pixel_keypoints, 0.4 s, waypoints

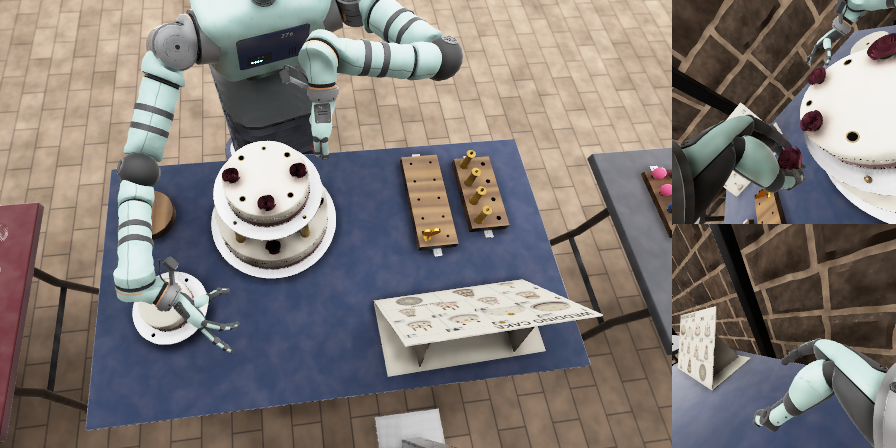R -238 188 945, 79 -5 61, 33 87 -36, 81, tips 13 -1 104, 18 79 105, 3 128 86. L -38 -177 968, -4 40 92, -12 -91 39, 28, tips 13 -18 104, 18 -59 105, 4 -59 105. Base. Camera 1117, 5 -39 -92

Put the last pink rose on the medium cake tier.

R338640500t500500500i500499500m500500500 L427309475432354475433372481t501491498i500506499m500503499 B500500500
